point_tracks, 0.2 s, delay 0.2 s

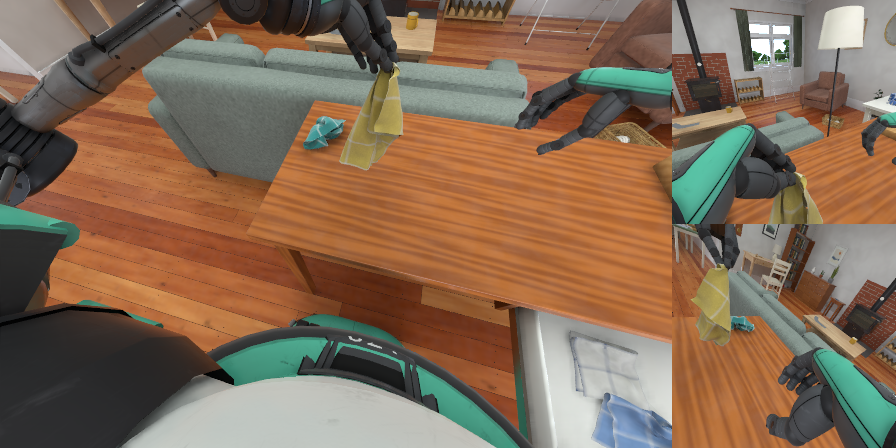R 344 -155 385, -28 41 87, -36 -88 30, 40, tips 15 19 125, 21 74 125, 4 74 125, -12 74 122, -27 77 109. L 79 -258 352, 67 43 61, -40 89 -19, 0, tips 16 -42 125, 22 -54 127, 4 -50 126, -12 -46 121, -28 -49 109. Base. Head 15 54. Camera 1277, -3 -48 -87
0: (635.7, 60.7, 0.282)
1: (546.0, 146.8, 0.376)
2: (524.1, 120.1, 0.395)
3: (0.015, 0.019, 0.125)
4: (0.021, 0.074, 0.125)
5: (0.004, 0.074, 0.125)
6: (-0.012, 0.074, 0.122)
7: (-0.027, 0.077, 0.109)
10: (334.3, -25.6, 0.279)
11: (383.0, 63.8, 0.350)
12: (387.6, 54.2, 0.354)
13: (0.016, -0.042, 0.125)
14: (0.022, -0.054, 0.127)
15: (0.004, -0.050, 0.126)
16: (-0.012, -0.046, 0.121)
17: (-0.028, -0.049, 0.109)
base: (0.000, 0.000, 0.000)
head: (0.263, 0.942)

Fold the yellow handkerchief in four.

0: (630.1, 70.7, 0.294)
1: (539.6, 149.6, 0.386)
2: (522.2, 127.0, 0.402)
3: (0.016, 0.029, 0.123)
4: (0.021, 0.070, 0.125)
5: (0.004, 0.072, 0.124)
6: (-0.012, 0.072, 0.122)
7: (-0.027, 0.074, 0.109)
10: (344.3, -34.1, 0.275)
11: (385.0, 65.8, 0.343)
12: (392.5, 56.7, 0.346)
13: (0.017, -0.064, 0.116)
14: (0.020, -0.040, 0.121)
15: (0.005, -0.043, 0.122)
16: (-0.012, -0.047, 0.121)
